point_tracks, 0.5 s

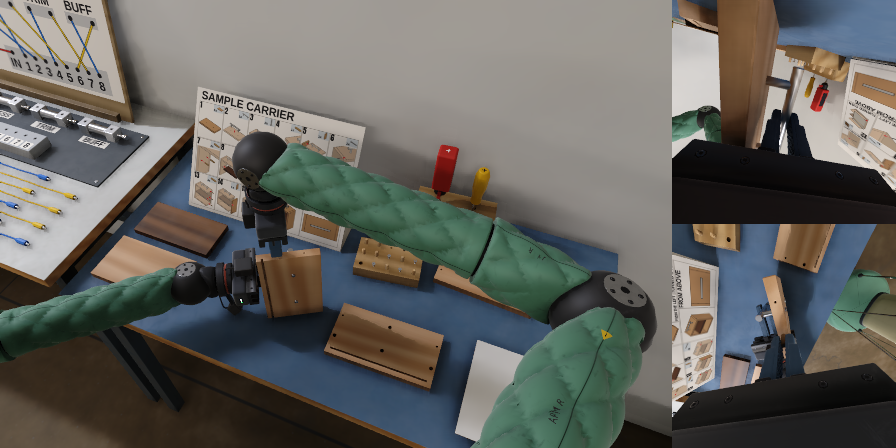R -109 43 879, 0 65 76, 15 75 -64, 6. L -90 97 1006, 99 -11 8, -14 -75 64, 11. Base. Camera 931, 0 -65 -76
0: (267.7, 201.1, 0.788)
1: (274.2, 241.0, 0.887)
2: (275.3, 252.3, 0.870)
10: (233.3, 277.0, 0.996)
11: (290.9, 263.9, 1.015)
12: (292.1, 276.0, 0.996)
base: (0.000, 0.000, 0.000)

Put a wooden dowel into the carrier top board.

0: (268.4, 206.3, 0.796)
1: (274.8, 246.6, 0.893)
2: (275.6, 255.1, 0.881)
10: (233.6, 276.9, 0.996)
11: (291.5, 266.1, 1.012)
12: (292.3, 274.0, 0.999)
